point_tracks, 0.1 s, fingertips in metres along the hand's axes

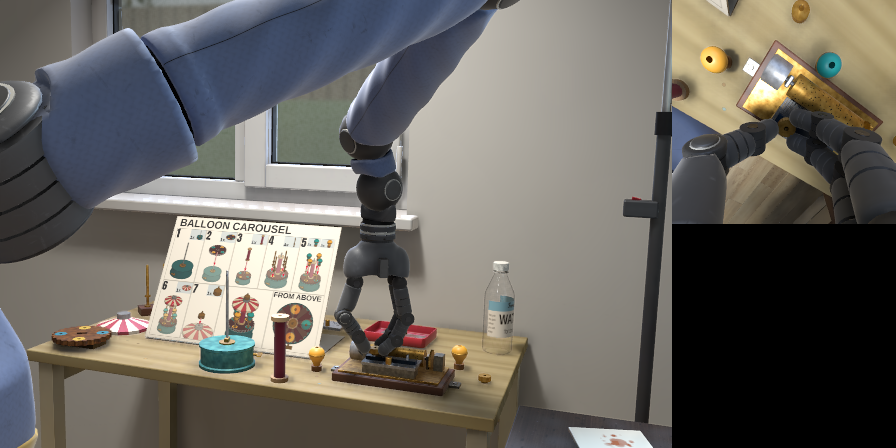R 65 201 1310, -3 99 15, 98 0 20, 10, tips 0 -18 176, 15 15 178, -15 14 178. Camera 446, 2 -99 -14
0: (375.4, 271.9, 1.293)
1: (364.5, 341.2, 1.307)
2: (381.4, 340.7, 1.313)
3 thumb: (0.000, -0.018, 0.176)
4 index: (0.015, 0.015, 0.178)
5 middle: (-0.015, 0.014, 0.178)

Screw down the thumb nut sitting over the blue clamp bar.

0: (375.1, 271.7, 1.293)
1: (367.1, 340.2, 1.313)
2: (378.7, 341.2, 1.309)
3 thumb: (0.000, -0.009, 0.174)
4 index: (0.015, 0.010, 0.176)
5 middle: (-0.015, 0.008, 0.176)
